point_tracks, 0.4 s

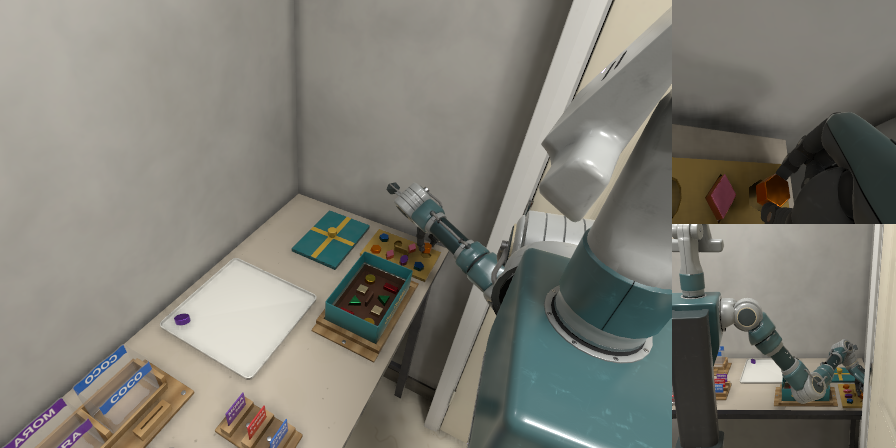R 261 59 1188, -4 78 62, 86 -30 42, 12, tips 15 26 124, 15 63 125, 7 44 65, -10 41 58, -21 41 53. Base. Camera 1628, 4 -78 -63
0: (435.0, 210.0, 1.113)
1: (422.8, 245.7, 1.182)
2: (431.4, 242.1, 1.195)
3: (0.015, 0.026, 0.124)
4: (0.015, 0.063, 0.125)
5: (0.007, 0.044, 0.065)
6: (-0.010, 0.041, 0.058)
7: (-0.021, 0.041, 0.053)
base: (0.000, 0.000, 0.000)

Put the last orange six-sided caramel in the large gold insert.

0: (434.8, 211.3, 1.115)
1: (424.3, 246.0, 1.187)
2: (429.8, 243.8, 1.195)
3: (0.015, 0.034, 0.122)
4: (0.016, 0.055, 0.124)
6: (-0.010, 0.041, 0.059)
